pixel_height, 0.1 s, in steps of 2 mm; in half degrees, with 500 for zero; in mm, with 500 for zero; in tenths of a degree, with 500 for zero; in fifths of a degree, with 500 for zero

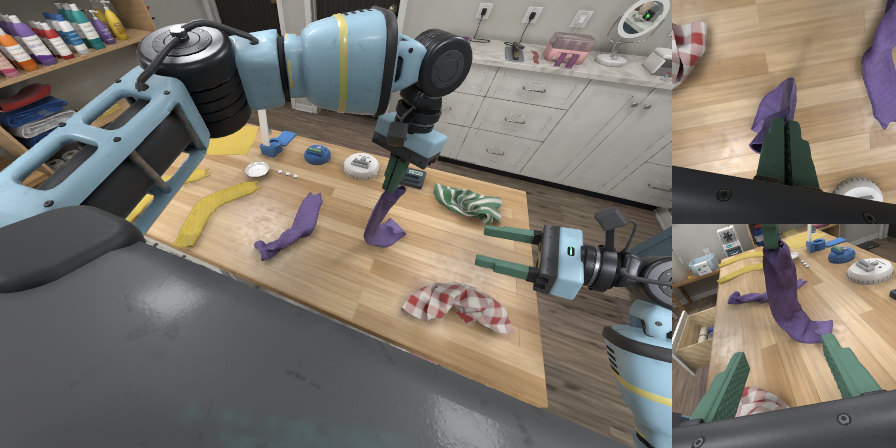R 280 368 238, -80 34 50, 54 2 84, 68. L 110 326 355, -14 98 -12, -70 -2 71, 2. Base. Head 22 52. Camera 1385, 0 79 62, 100 0 0

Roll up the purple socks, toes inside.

R487245508 L392176539499516503498
